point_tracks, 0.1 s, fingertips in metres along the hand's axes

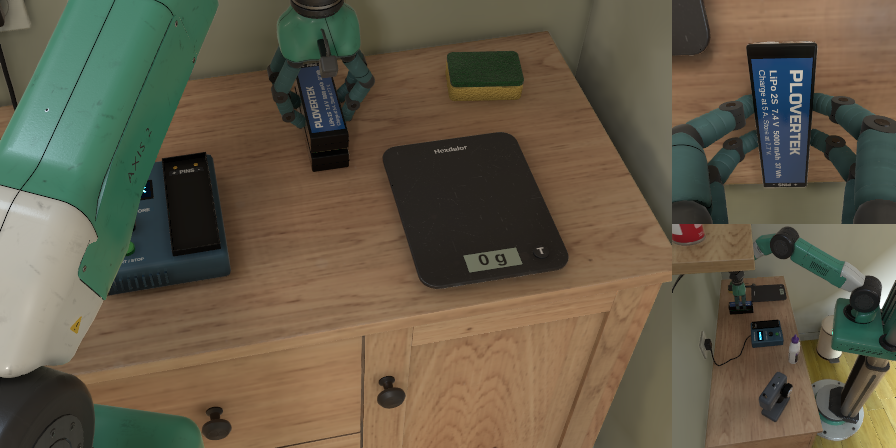R -19 -146 1126, 1 66 75, -98 15 -11, 40, tips 18 -28 146, 18 28 146, -18 28 146, -18 -28 146. Camera 805, -1 -66 -75
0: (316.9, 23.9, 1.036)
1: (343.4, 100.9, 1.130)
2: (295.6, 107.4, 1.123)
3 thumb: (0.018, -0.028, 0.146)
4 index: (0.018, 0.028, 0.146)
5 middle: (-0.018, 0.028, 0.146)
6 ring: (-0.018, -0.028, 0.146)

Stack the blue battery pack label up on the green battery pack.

0: (316.1, 29.3, 1.042)
1: (336.8, 106.0, 1.136)
2: (301.0, 110.9, 1.130)
3 thumb: (0.018, 0.001, 0.134)
4 index: (0.018, -0.013, 0.126)
5 middle: (-0.018, -0.015, 0.126)
6 ring: (-0.018, 0.014, 0.125)
